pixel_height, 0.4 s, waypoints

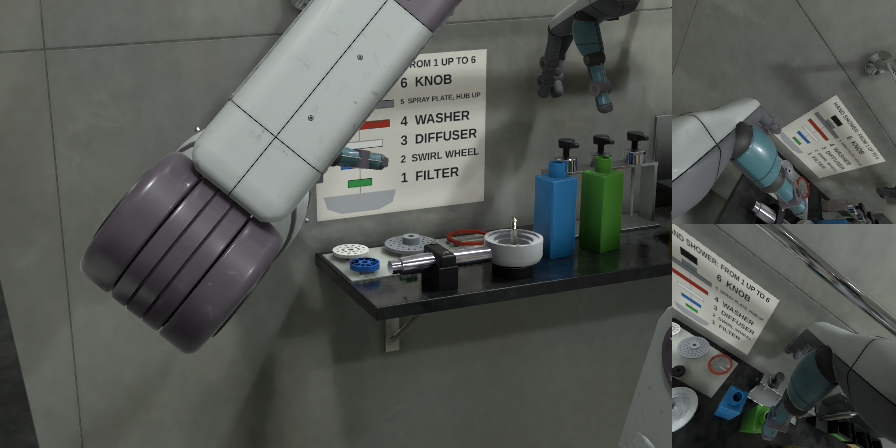R 347 300 1640, 0 100 0, -38 0 92, 119, tips 21 -14 152, 30 130 154, 6 130 155. L -7 358 1457, 71 26 65, 70 -24 -67, 82, tips 21 14 152, 22 -123 155, 8 -54 93. Camera 532, -1 29 96, 100 2 0

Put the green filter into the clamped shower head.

R576092233 L339168169490504515481t500484502i500513500m500500500
